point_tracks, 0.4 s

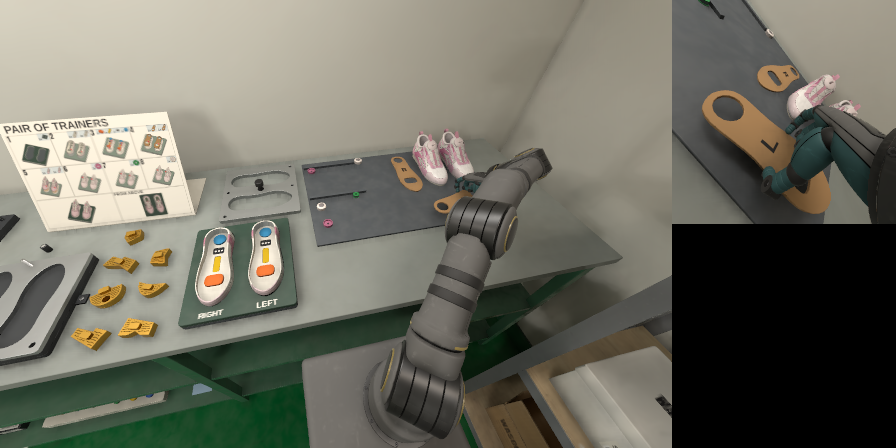R 401 -81 777, 0 67 75, -34 -70 63, 37, tips 13 5 97, 13 72 97, 5 38 53. Base. Head -12 48. Camera 1391, 0 -67 -74
0: (480.0, 164.8, 0.687)
1: (469.5, 203.0, 0.759)
2: (457.4, 191.4, 0.795)
3: (0.013, 0.005, 0.097)
4: (0.013, 0.072, 0.097)
5: (0.005, 0.038, 0.053)
base: (0.000, 0.000, 0.000)
head: (-0.209, 0.839)

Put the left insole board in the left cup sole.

0: (479.3, 164.4, 0.686)
1: (467.2, 201.1, 0.763)
2: (458.3, 192.6, 0.789)
3: (0.013, 0.015, 0.096)
4: (0.014, 0.063, 0.095)
base: (0.000, 0.096, 0.000)
